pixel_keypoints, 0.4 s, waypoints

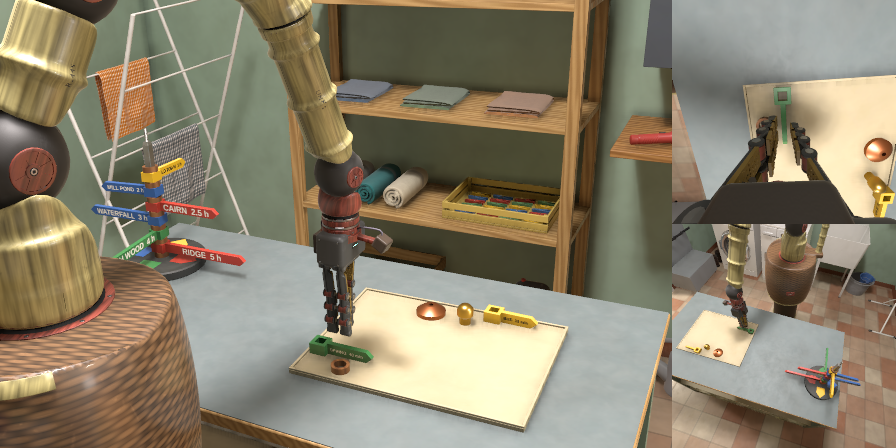R 13 169 1423, 3 92 39, 47 -36 81, 20. Base. Camera 1619, -4 -92 -39

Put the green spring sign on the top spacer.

R506591515502687514513671514 B500500500
